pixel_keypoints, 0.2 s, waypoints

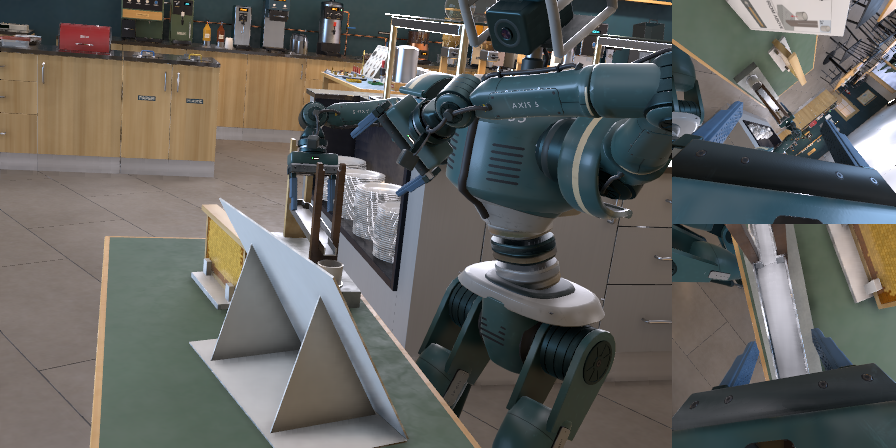R -54 -42 1875, 0 99 -11, -96 -3 -26, 74. L 74 -104 1324, -50 34 79, -62 -79 -5, 109. Base. Camera 598, 9 -96 -26

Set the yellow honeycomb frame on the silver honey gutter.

R470376493490454493450451493 L588355500 B500500500
